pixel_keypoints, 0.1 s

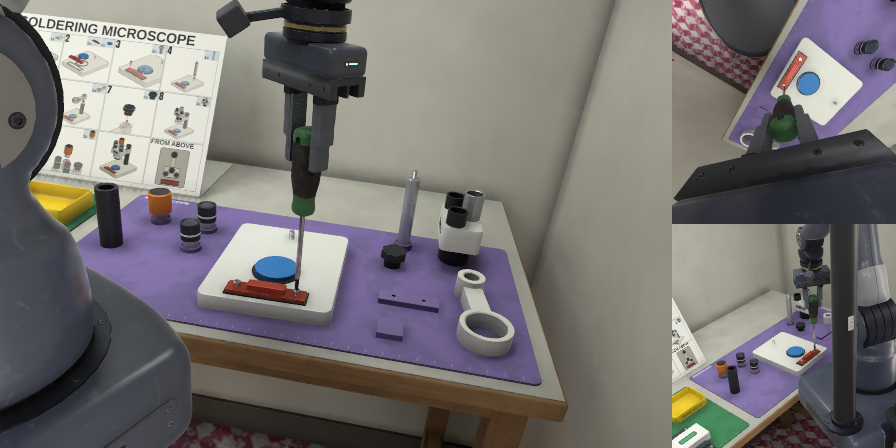R -32 -76 586, -9 90 43, -67 -38 64, 31. Base. Camera 1177, 9 -90 -43

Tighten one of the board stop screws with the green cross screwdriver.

R478231505482409510458392499
